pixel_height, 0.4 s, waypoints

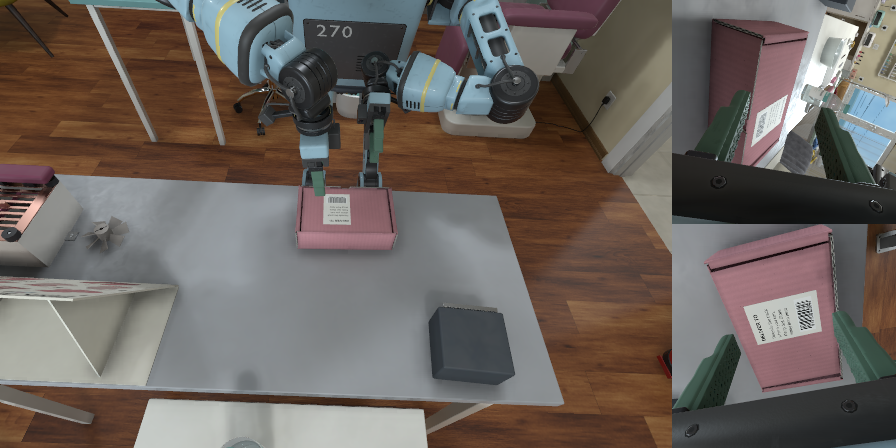R -11 509 504, 9 100 -1, -1 1 100, 77. L 116 549 621, -1 44 -90, 0 -90 -44, 55. Base. Camera 693, 3 80 60, 100 -4 0

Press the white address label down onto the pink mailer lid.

R315171196500500498511 L375151145 B500500500
